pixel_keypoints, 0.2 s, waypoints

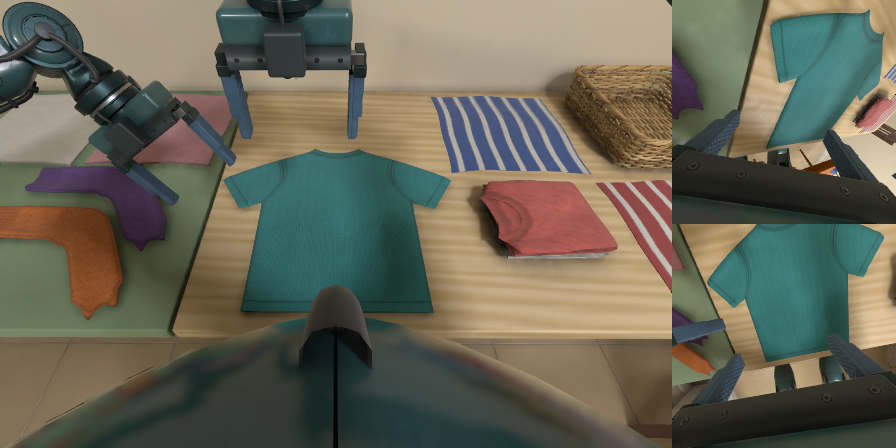R -42 -112 359, 0 62 79, 100 0 0, 110. L -204 -69 464, 54 62 57, 84 -45 -31, 110. Base. Head 0 52. Camera 425, 0 -62 -79

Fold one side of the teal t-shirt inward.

R449168500 L317317530414397541347446527 B500500500 E501500
